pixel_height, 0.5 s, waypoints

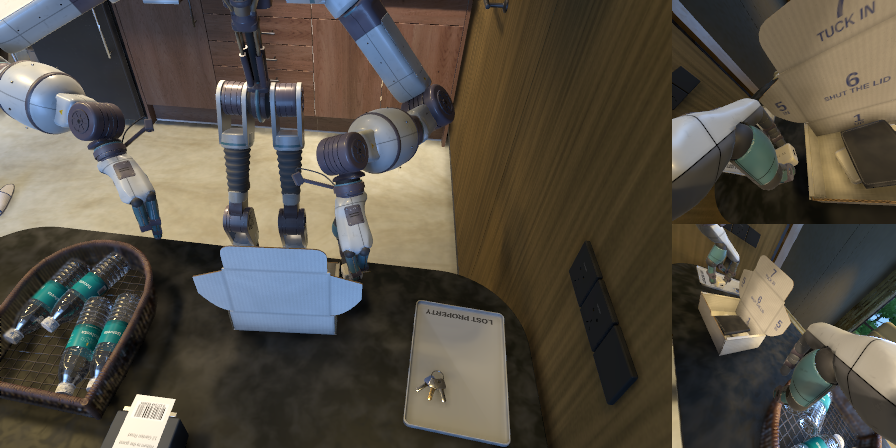R -410 732 743, 8 99 -15, 52 -17 -83, 11, tips 21 36 153, 23 80 155, 8 54 93. L 31 784 667, 1 100 0, -31 1 95, 16, tips 21 -34 152, 23 -84 154, 9 -56 79. Base. Camera 910, 0 70 72, 100 0 0

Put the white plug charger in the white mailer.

R152226177500500500501t500500500i500501500m500500500 L297278107501540502485t502484496i502514497m500500500
